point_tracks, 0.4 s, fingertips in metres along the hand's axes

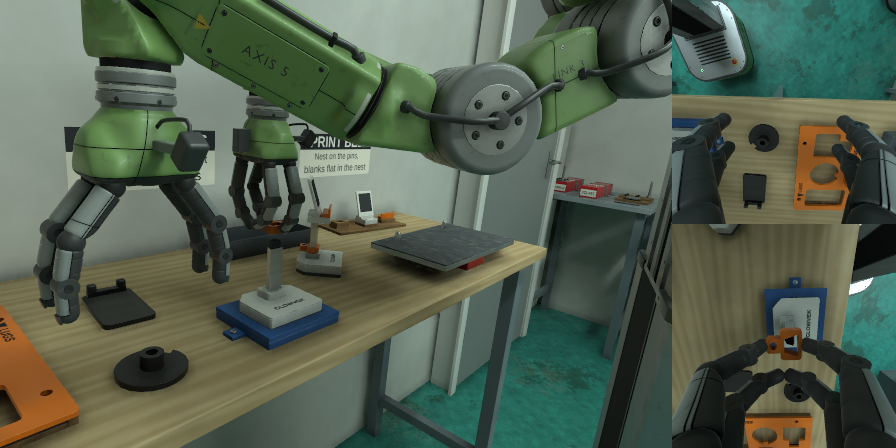R -108 -3 665, -8 97 24, 73 22 -64, 34, tips 19 -24 147, 18 26 147, -18 7 142, -18 -7 142. L -172 50 401, -7 97 24, -68 13 -72, 118, tips 19 67 147, 18 -67 147, -18 -67 147, -18 67 146. Base. Camera 318, 7 -97 -24
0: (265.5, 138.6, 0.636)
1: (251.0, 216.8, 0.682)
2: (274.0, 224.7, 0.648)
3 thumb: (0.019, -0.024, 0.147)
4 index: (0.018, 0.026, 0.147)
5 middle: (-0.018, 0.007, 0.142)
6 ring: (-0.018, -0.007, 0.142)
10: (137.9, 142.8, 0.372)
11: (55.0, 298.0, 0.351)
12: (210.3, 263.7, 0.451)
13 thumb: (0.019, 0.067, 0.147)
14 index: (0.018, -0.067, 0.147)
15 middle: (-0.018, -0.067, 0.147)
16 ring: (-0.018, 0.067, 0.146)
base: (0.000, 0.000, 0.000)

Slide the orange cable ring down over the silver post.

0: (270.7, 143.0, 0.625)
1: (254.2, 219.4, 0.676)
2: (270.7, 228.1, 0.651)
3 thumb: (0.019, -0.010, 0.142)
4 index: (0.018, 0.007, 0.141)
10: (138.0, 142.9, 0.372)
11: (54.7, 298.1, 0.351)
12: (210.4, 263.8, 0.451)
13 thumb: (0.019, 0.068, 0.147)
16 ring: (-0.018, 0.068, 0.147)
